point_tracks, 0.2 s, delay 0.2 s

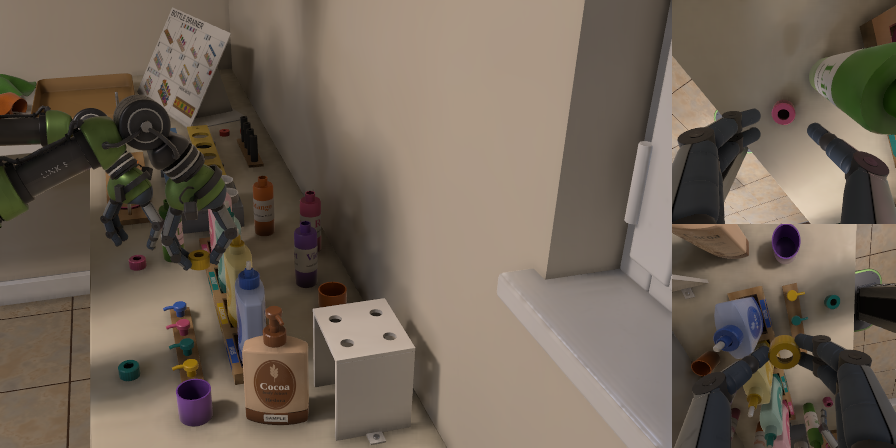R -215 50 1254, -2 89 45, -99 5 -15, 25, tips 0 -22 145, 12 20 147, -12 20 147. L -400 31 1592, -2 89 46, 95 17 -28, 51, tips 0 35 145, 12 -34 146, -12 -33 146. Base. Camera 812, 0 -89 -45
0: (194.4, 185.1, 1.201)
1: (213.1, 254.2, 1.258)
2: (183.9, 255.7, 1.251)
3: (0.000, -0.022, 0.145)
4: (0.012, 0.020, 0.147)
5: (-0.012, 0.020, 0.147)
10: (128.8, 183.6, 1.537)
11: (150.2, 241.5, 1.582)
12: (119.1, 235.2, 1.602)
13: (0.000, 0.035, 0.145)
14: (0.012, -0.034, 0.146)
15: (-0.012, -0.033, 0.146)
base: (0.000, 0.000, 0.000)

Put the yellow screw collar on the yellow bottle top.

0: (228.9, 142.8, 1.272)
1: (240.8, 209.3, 1.331)
2: (222.5, 211.7, 1.321)
3: (0.000, -0.013, 0.142)
4: (0.012, 0.013, 0.145)
5: (-0.012, 0.012, 0.144)
10: (128.7, 183.7, 1.537)
11: (150.2, 241.5, 1.582)
12: (119.0, 235.3, 1.602)
15: (-0.012, -0.034, 0.146)
